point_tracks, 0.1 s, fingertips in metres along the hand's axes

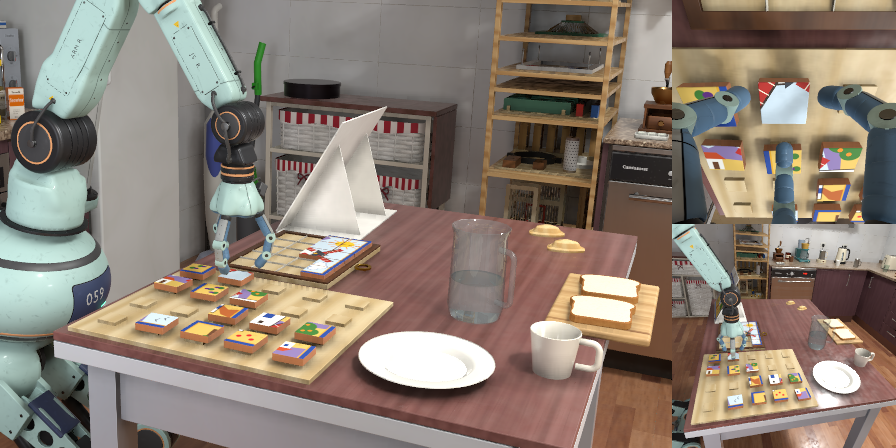R -182 66 1550, -4 96 26, 60 24 -76, 66, tips 0 -41 147, 36 20 147, -35 21 147. Base. Camera 527, 4 -96 -26
0: (236.2, 195.2, 1.518)
1: (223.5, 252.9, 1.582)
2: (247.5, 265.6, 1.517)
3 thumb: (0.000, -0.041, 0.147)
4 index: (0.036, 0.020, 0.147)
5 middle: (-0.035, 0.021, 0.147)
base: (0.000, 0.000, 0.000)

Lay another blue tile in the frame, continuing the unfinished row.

0: (237.1, 199.3, 1.520)
1: (224.3, 256.8, 1.585)
2: (248.4, 269.6, 1.519)
3 thumb: (0.000, -0.042, 0.147)
